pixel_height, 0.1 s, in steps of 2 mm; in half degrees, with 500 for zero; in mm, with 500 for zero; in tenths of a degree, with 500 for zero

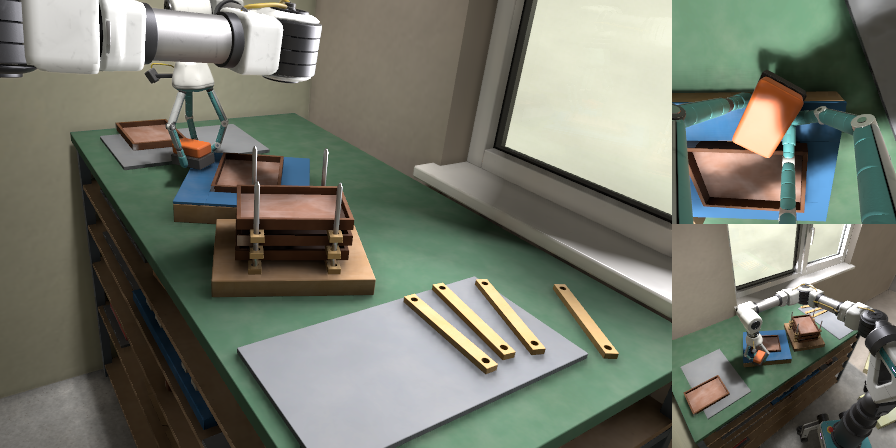R -256 432 1158, 8 100 -4, 49 0 87, 34, tips 0 -47 199, 7 10 194, -5 10 194. Base. Camera 1290, 4 44 90, 100 -8 0

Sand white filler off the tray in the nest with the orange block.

R197161430500490501485t500537492i497477494m498477496 B500500500
